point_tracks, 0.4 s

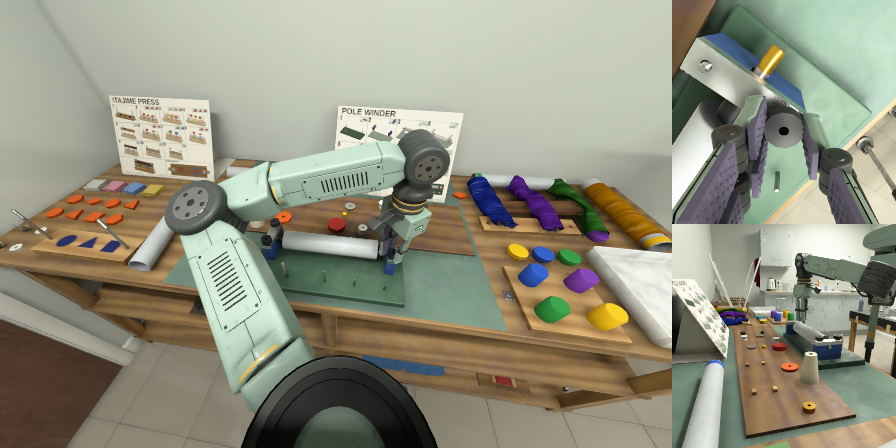R 136 67 535, 0 71 71, 49 62 -62, 24. Base. Head 2 45. Camera 530, 0 -71 -71
0: (402.9, 213.8, 0.450)
1: (386.2, 244.7, 0.548)
2: (398.0, 257.4, 0.521)
base: (0.000, 0.000, 0.000)
head: (0.032, 0.785)

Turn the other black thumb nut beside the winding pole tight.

0: (402.7, 213.1, 0.450)
1: (386.1, 241.8, 0.554)
2: (398.6, 259.4, 0.516)
